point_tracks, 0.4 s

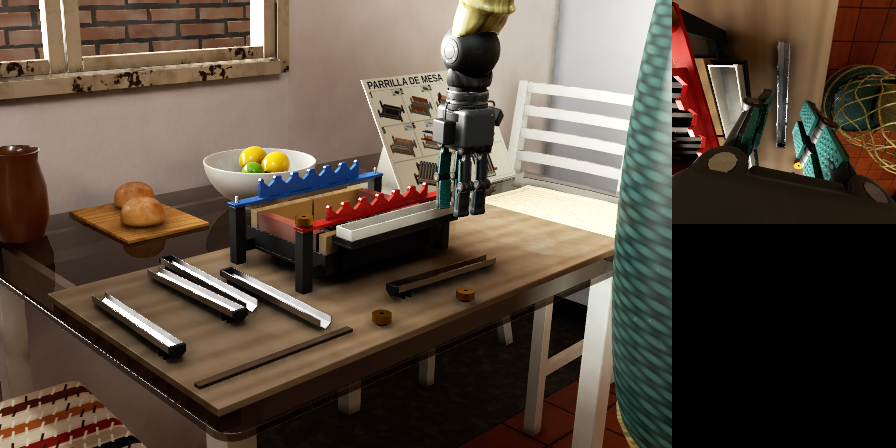R 194 -37 1291, -2 95 30, 45 28 -85, 38. Base. Camera 515, 2 -95 -30
0: (464.5, 123.1, 1.255)
1: (448.9, 194.6, 1.316)
2: (470.3, 203.9, 1.267)
base: (0.000, 0.000, 0.000)

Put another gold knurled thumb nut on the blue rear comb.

0: (469.5, 170.4, 1.214)
1: (447.7, 243.9, 1.265)
2: (481.9, 251.7, 1.233)
